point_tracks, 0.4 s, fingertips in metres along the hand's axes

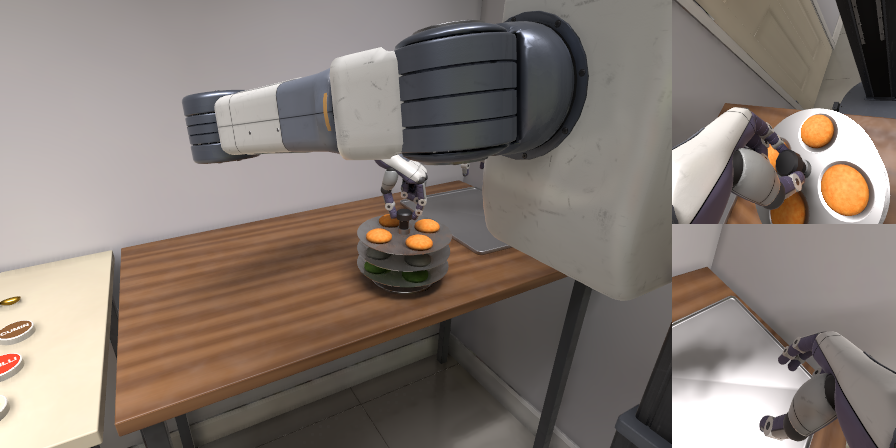R 377 -151 1098, 3 91 42, 82 -26 51, 66, tips 15 6 124, 24 87 126, 6 87 125, -10 40 66, -21 39 59. L 141 -23 840, 3 91 42, -94 -12 31, 14, tips 21 -27 123, 15 -67 125, 6 -45 63, -10 -43 56, -22 -41 51. Base. Camera 484, -3 -91 -42
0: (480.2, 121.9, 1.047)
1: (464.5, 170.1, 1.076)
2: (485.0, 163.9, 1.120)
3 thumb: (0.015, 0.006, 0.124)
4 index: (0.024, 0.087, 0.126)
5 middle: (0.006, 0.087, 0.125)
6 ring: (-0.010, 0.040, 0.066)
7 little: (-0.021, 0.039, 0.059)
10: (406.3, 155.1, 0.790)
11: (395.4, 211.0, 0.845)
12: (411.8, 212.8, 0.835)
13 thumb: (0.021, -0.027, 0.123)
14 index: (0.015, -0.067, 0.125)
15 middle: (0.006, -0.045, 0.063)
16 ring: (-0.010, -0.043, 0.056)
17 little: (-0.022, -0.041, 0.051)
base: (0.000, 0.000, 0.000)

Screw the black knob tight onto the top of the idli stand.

0: (480.0, 122.0, 1.048)
1: (464.3, 170.2, 1.076)
2: (484.8, 164.0, 1.120)
5 middle: (0.006, 0.088, 0.125)
10: (406.1, 156.5, 0.789)
11: (394.5, 212.2, 0.845)
12: (412.5, 214.3, 0.833)
13 thumb: (0.021, -0.023, 0.124)
14 index: (0.015, -0.070, 0.125)
16 ring: (-0.010, -0.042, 0.056)
17 little: (-0.021, -0.041, 0.051)
